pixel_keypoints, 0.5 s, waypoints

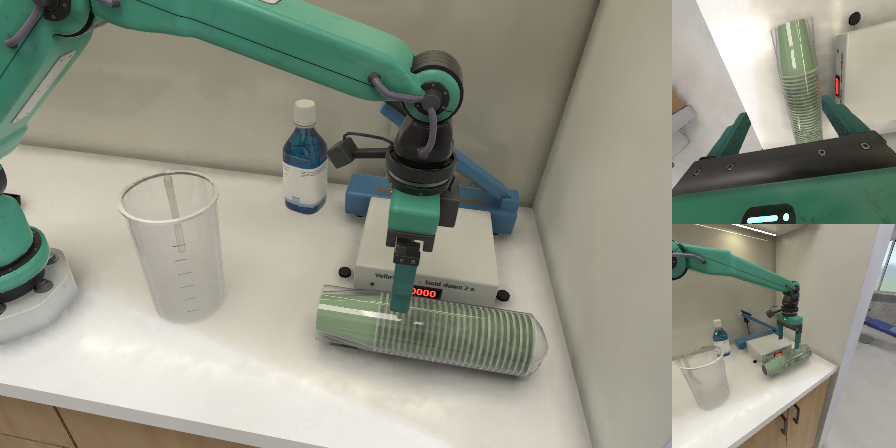R 79 52 566, -3 80 59, 18 -58 80, 100. Camera 553, 3 -80 -59

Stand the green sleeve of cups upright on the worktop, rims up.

R619466600601633596602539581
